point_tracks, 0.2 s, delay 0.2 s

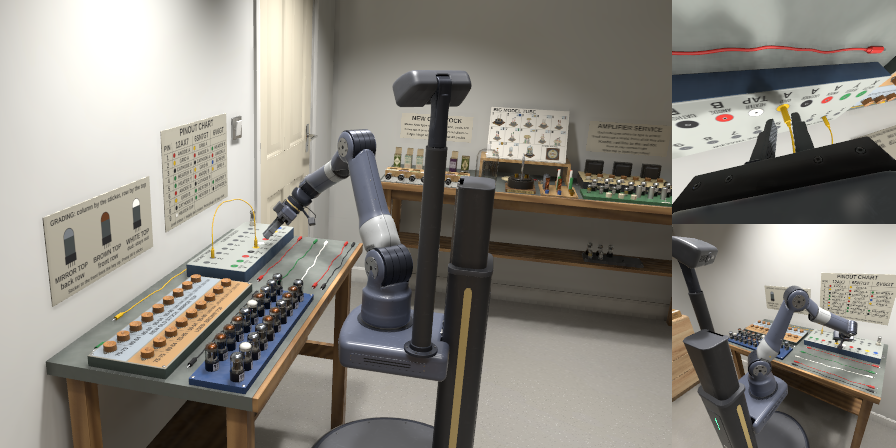R -236 35 2162, -68 73 3, 16 19 -97, 23. Base. Camera 767, 3 -96 -29
0: (289.9, 207.5, 2.158)
1: (265.8, 231.9, 2.183)
2: (266.5, 234.5, 2.141)
base: (0.000, 0.000, 0.000)

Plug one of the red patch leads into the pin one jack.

0: (291.4, 200.3, 2.153)
1: (271.7, 228.2, 2.182)
2: (269.6, 228.6, 2.136)
